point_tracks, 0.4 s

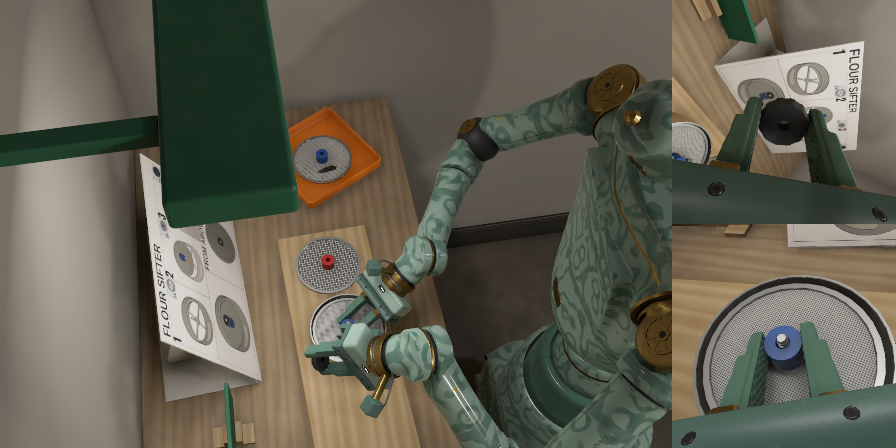R 25 203 1624, -71 68 21, -53 -71 47, 27. L -26 223 1339, -76 15 63, -53 -71 -46, 34. Base. Camera 1540, -1 -55 -84
0: (391.0, 285.0, 1.599)
1: (353.9, 333.7, 1.613)
2: (341.3, 315.8, 1.635)
10: (377.2, 355.3, 1.263)
11: (310.4, 348.4, 1.326)
12: (328.2, 369.3, 1.352)
base: (0.000, 0.000, 0.000)

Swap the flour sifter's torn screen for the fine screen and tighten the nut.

0: (390.7, 287.7, 1.608)
1: (352.5, 334.0, 1.624)
2: (342.6, 320.2, 1.641)
10: (377.2, 355.3, 1.263)
11: (311.9, 350.0, 1.328)
12: (326.8, 367.6, 1.350)
